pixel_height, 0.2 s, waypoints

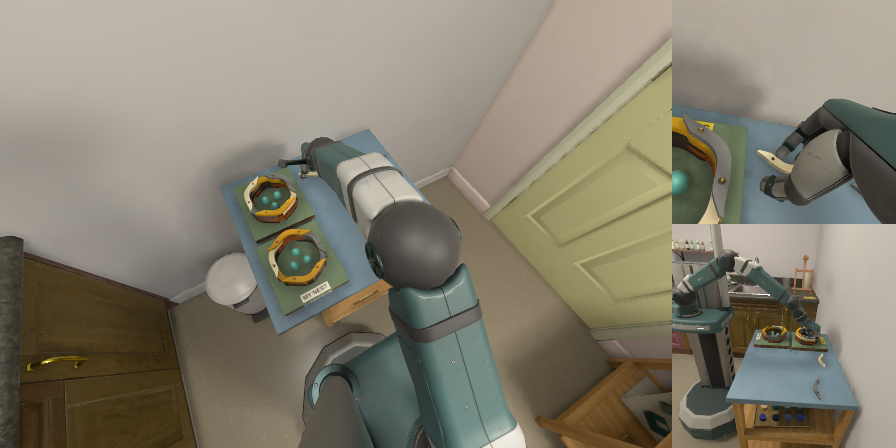R -102 630 507, -28 96 -1, -2 1 100, 14, tips 15 26 125, 16 67 126, 6 44 74. Base. Head 62 63. Camera 740, 0 89 45, 100 0 0

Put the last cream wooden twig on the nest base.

R308163092500501497501t500499500i500500500m500500500 B500500500
